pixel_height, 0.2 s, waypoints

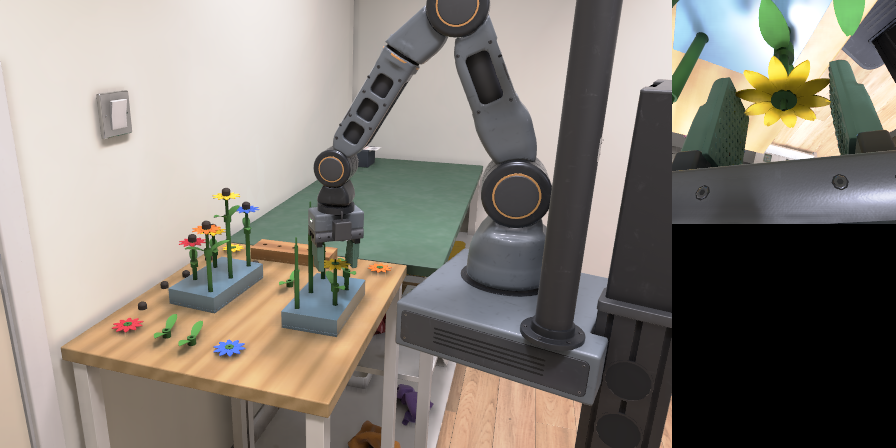R 2 414 1027, 0 100 0, 95 0 30, 56. Base. Camera 544, 0 31 95, 100 -1 0

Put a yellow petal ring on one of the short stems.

R335260130500500500512 B500500500
